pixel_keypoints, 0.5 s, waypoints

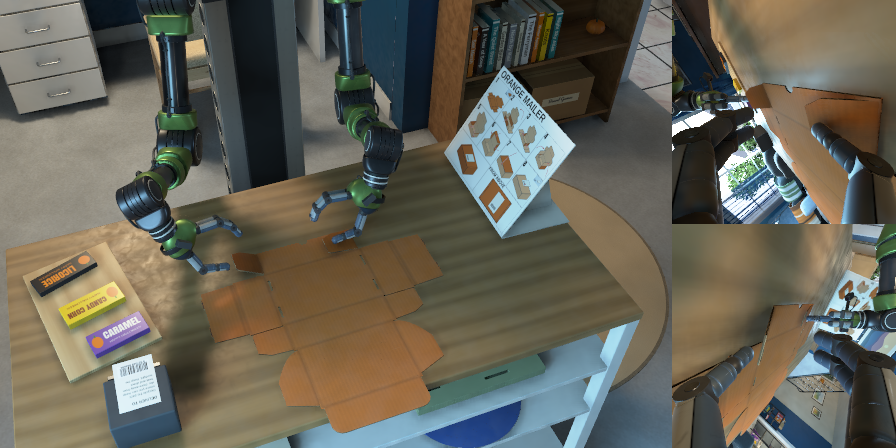R -240 55 1631, 84 19 50, 31 -94 -16, 66, tips 0 -43 145, 12 41 147, -12 41 147. L -21 6 1698, -77 63 9, 61 69 39, 63, tips 0 39 145, 12 -41 147, -12 -41 147. Base. Camera 1241, -2 -72 -70

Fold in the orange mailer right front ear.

R358510502402551502413498502t500500500i500501500m500501500 L530460504505533509474482500t500535495i500500500m500500500 B500500500
